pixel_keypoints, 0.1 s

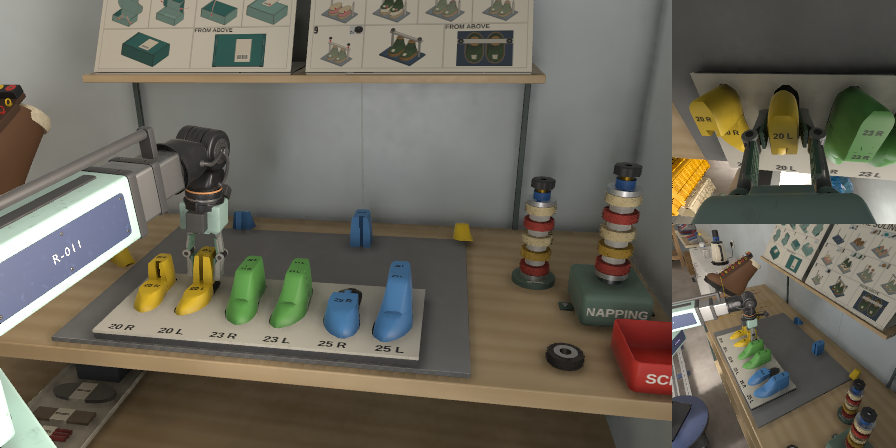R -237 82 1083, -6 92 38, 99 12 -12, 35. Base. Camera 532, -2 -93 -37

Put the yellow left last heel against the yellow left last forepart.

R362476503358567502381568502
